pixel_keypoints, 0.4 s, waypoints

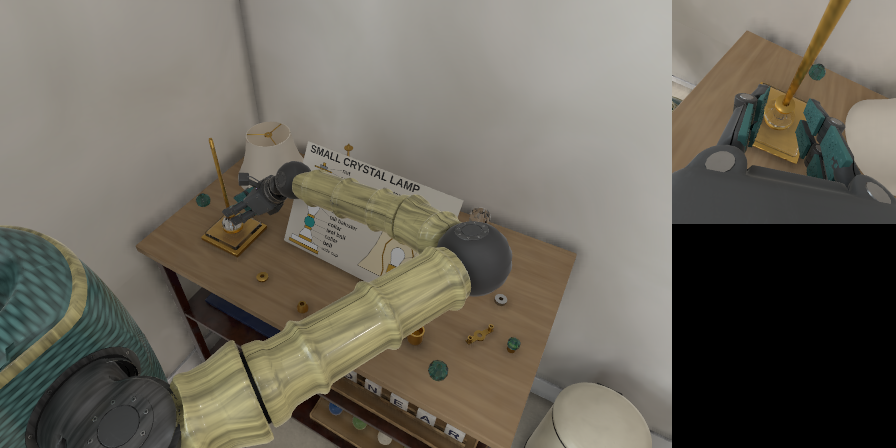R -253 -40 1223, -69 26 67, 38 -67 64, 46. Base. Camera 943, -3 -70 -71

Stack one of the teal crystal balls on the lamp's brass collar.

R477486436438524433450493441 B500500500
